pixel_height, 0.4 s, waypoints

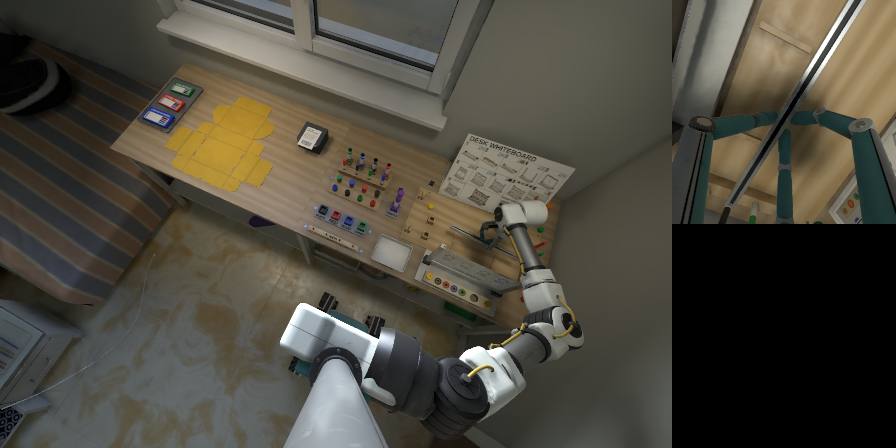R 601 1153 371, -2 100 0, 49 0 87, 14, tips 0 -14 200, 11 7 199, -10 7 199. Base. Camera 1254, -1 93 36, 100 1 0

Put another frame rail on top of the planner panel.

R493238221499502498486t500514495i495490497m503491497 B499500500
